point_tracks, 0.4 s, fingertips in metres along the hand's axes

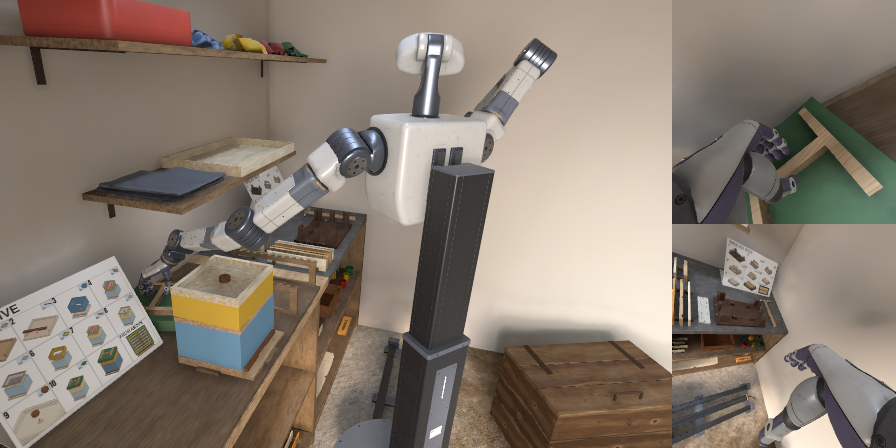R 450 -238 1708, -5 93 36, -50 -34 80, 96, tips 15 -12 123, 21 106 124, 4 106 125, -13 107 122, -28 104 102. L -605 228 1399, -5 93 36, 100 6 -1, 32, tips 15 -23 124, 21 -70 126, 4 -70 125, -12 -71 122, -28 -72 110. Base. Camera 835, 5 -93 -36
0: (447.5, 136.8, 1.665)
1: (453.4, 169.1, 1.662)
2: (433.6, 162.8, 1.755)
3 thumb: (0.015, -0.012, 0.123)
4 index: (0.021, 0.106, 0.124)
5 middle: (0.004, 0.106, 0.125)
6 ring: (-0.013, 0.107, 0.122)
7 little: (-0.028, 0.104, 0.102)
10: (153.8, 258.2, 1.356)
11: (165.2, 290.4, 1.399)
12: (150.2, 289.5, 1.400)
13 thumb: (0.015, -0.023, 0.124)
14 index: (0.021, -0.070, 0.126)
15 middle: (0.004, -0.070, 0.125)
16 ring: (-0.012, -0.071, 0.122)
17 little: (-0.028, -0.072, 0.110)
base: (0.000, 0.000, 0.000)

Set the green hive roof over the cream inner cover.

0: (447.4, 136.8, 1.665)
1: (453.3, 169.0, 1.662)
2: (433.5, 162.8, 1.755)
10: (154.8, 263.3, 1.364)
11: (165.6, 295.3, 1.406)
12: (150.8, 294.2, 1.406)
13 thumb: (0.015, -0.023, 0.125)
17 little: (-0.028, -0.072, 0.109)
